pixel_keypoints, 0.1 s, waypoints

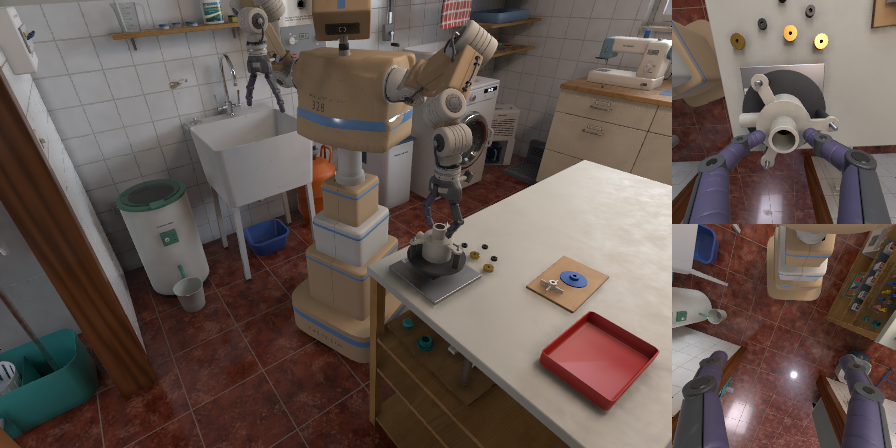R -225 -379 1178, 5 83 55, 80 30 -52, 126, tips 0 -74 146, 0 74 147. L 268 9 958, 4 84 55, 55 44 -71, 43, tips 0 30 146, 0 -30 146. Base. Camera 702, -5 -84 -55

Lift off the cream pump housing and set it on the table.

R423261501413317500445326500 L607444503610513505594499499t500495500i500504500 B500500499
